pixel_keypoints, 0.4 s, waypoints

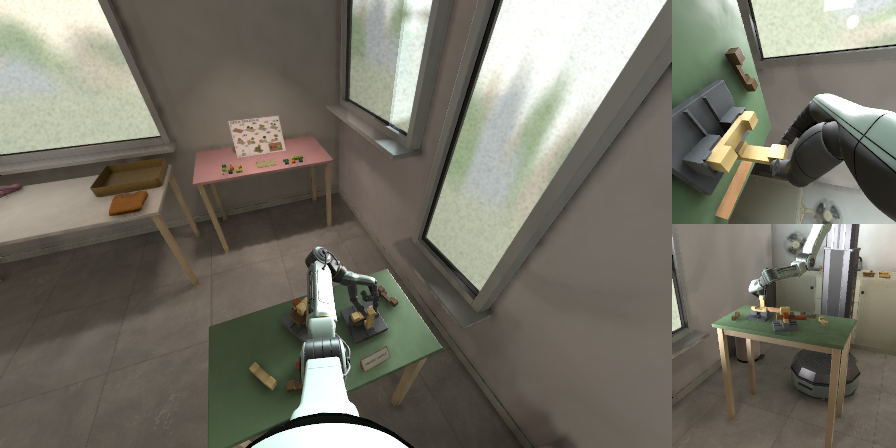R 122 303 868, 32 95 -6, 92 -30 26, 7, tips 19 34 148, 21 72 150, 7 48 77, -14 45 71. Base. Head -4 40. Camera 1683, 0 -77 -64

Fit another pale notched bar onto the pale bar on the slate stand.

R522578504531627506535624503t502521493i503480492m500501500r500500501 B500500500 E500501
